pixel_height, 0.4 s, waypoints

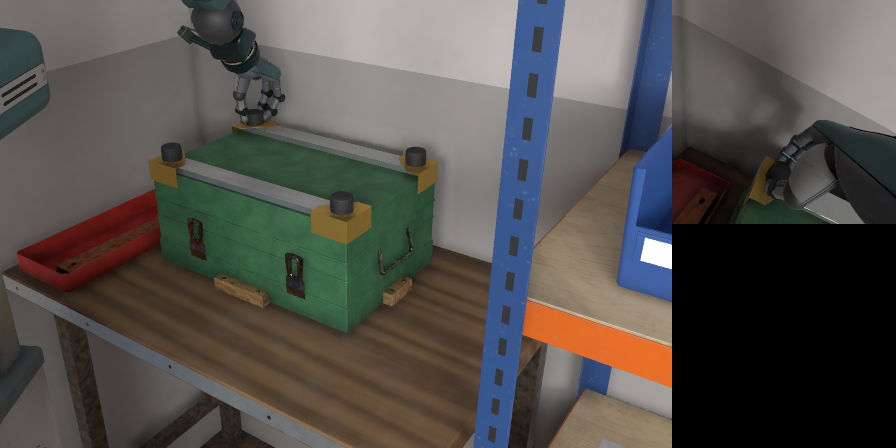R -150 435 1277, -17 97 18, 69 -1 73, 22, tips 18 28 124, 21 64 125, 4 65 124. Base. Camera 634, 0 46 89, 100 1 0

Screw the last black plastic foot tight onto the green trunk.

R255112202493479484505t500496500i500504501m500504500 B500500500
